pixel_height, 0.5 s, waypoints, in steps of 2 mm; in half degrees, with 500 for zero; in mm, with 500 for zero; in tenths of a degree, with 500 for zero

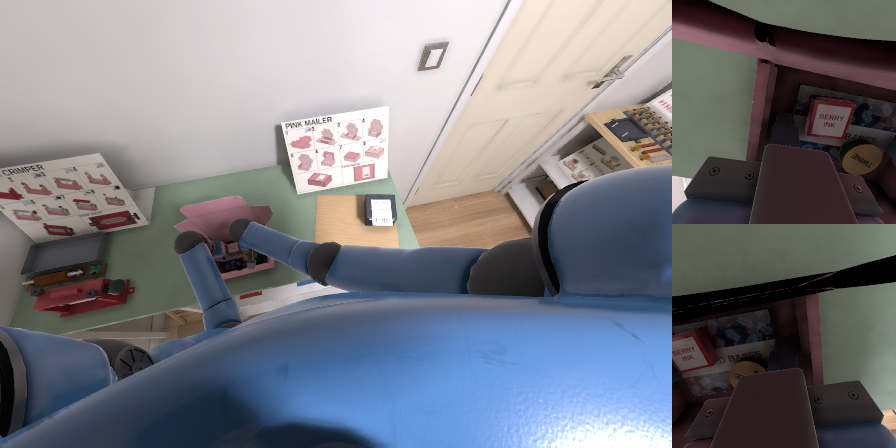R -287 851 306, -2 99 12, 96 -1 27, 0. L -438 850 264, -4 99 12, 96 1 27, 0. Base. Camera 1668, 0 90 43, 100 0 0

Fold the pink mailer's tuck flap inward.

R262246410500501501500 L220256410500500499501 B500500500
